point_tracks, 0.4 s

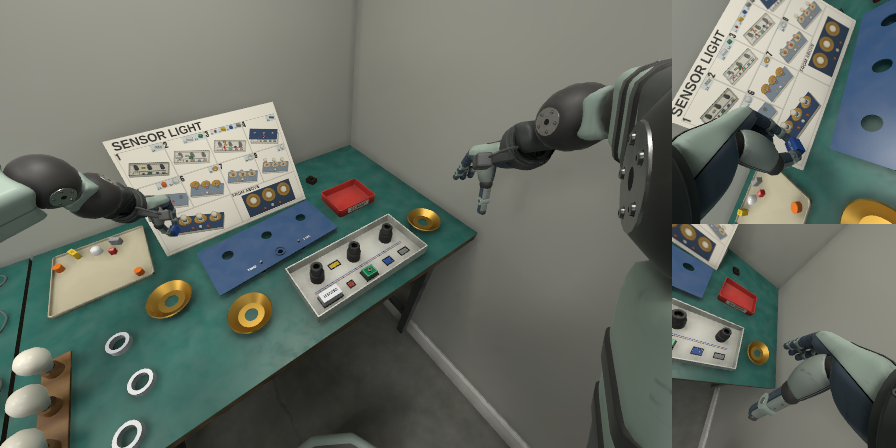R 246 -61 483, 0 70 71, -6 -71 70, 81, tips 13 -10 103, 18 89 104, 3 90 105, -11 90 102. L -375 9 600, -1 70 72, 12 71 -69, 6, tips 13 -27 104, 14 -54 105, 5 -37 54, -8 -35 48. Base. Head -3 45. Camera 559, 0 -70 -71
0: (497.5, 126.6, 0.398)
1: (481.2, 208.0, 0.448)
2: (458.2, 173.8, 0.519)
3: (0.013, -0.010, 0.103)
4: (0.018, 0.089, 0.104)
5: (0.003, 0.090, 0.105)
6: (-0.011, 0.090, 0.102)
10: (143.2, 184.8, 0.514)
11: (168.5, 231.2, 0.591)
12: (172.0, 223.0, 0.609)
13: (0.013, -0.027, 0.104)
14: (0.014, -0.054, 0.105)
15: (0.005, -0.037, 0.054)
16: (-0.008, -0.035, 0.048)
base: (0.000, 0.000, 0.000)
head: (-0.060, 0.788)

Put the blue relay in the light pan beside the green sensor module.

0: (497.5, 126.8, 0.398)
1: (481.1, 208.2, 0.448)
2: (458.1, 174.0, 0.519)
10: (189.8, 195.6, 0.506)
11: (208.9, 240.4, 0.585)
12: (212.5, 233.8, 0.599)
13: (0.017, -0.050, 0.095)
14: (0.017, -0.031, 0.095)
15: (0.005, -0.037, 0.053)
16: (-0.008, -0.036, 0.047)
